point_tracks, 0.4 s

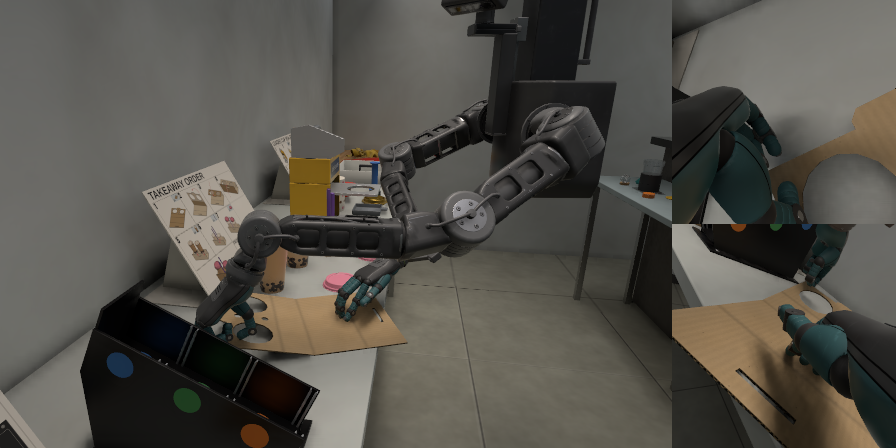R 69 204 995, -20 98 5, -79 -13 -59, 0, tips 55 102 78, 21 108 123, 2 108 122, -17 104 120. L -190 220 811, 19 91 37, 92 -30 26, 16, tips 17 -25 106, 17 -69 107, 6 -43 74, -10 -40 66. Camera 1246, 0 -95 -30
0: (377.1, 262.1, 0.990)
1: (369.6, 314.9, 1.001)
2: (362.9, 314.9, 0.989)
3: (0.055, 0.102, 0.078)
4: (0.021, 0.108, 0.123)
5: (0.002, 0.108, 0.122)
6: (-0.017, 0.104, 0.120)
10: (210.2, 287.7, 0.767)
11: (239.7, 340.9, 0.816)
12: (220.0, 348.4, 0.806)
13: (0.017, -0.025, 0.106)
14: (0.017, -0.069, 0.107)
15: (0.006, -0.043, 0.074)
16: (-0.010, -0.040, 0.066)

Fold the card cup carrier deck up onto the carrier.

0: (375.1, 265.9, 0.995)
1: (369.3, 318.2, 1.010)
2: (362.4, 318.5, 0.998)
4: (0.021, 0.103, 0.125)
5: (0.000, 0.091, 0.126)
6: (-0.004, 0.095, 0.125)
10: (211.7, 287.9, 0.770)
11: (241.0, 340.9, 0.819)
12: (221.3, 348.3, 0.810)
13: (0.017, -0.024, 0.107)
15: (0.007, -0.043, 0.074)
16: (-0.010, -0.040, 0.065)
